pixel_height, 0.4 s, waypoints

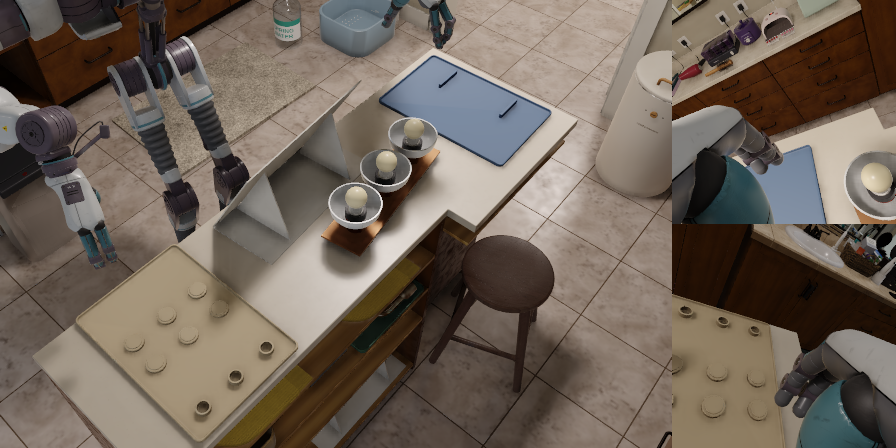R -483 1059 812, 0 100 1, 37 1 -93, 63, tips 21 16 153, 34 99 155, 9 100 155. L 191 933 1365, -8 100 4, -91 -9 42, 119, tips 21 14 152, 30 -128 154, 6 -130 155. Camera 1267, 0 78 63, 100 0 0

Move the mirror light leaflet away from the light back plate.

done
